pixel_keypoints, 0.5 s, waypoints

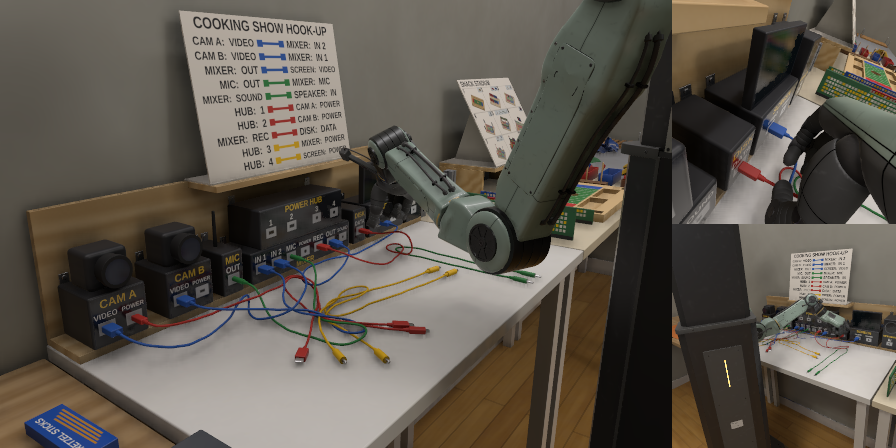R 101 2 1304, -24 85 46, 53 -28 80, 10, tips 22 36 128, 23 77 131, 8 53 84, -14 50 74. Base. Camera 426, -1 -96 -27

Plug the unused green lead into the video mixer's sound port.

R588408448599492419604484427t501500500i500499500m500499505r500498505 B500500500
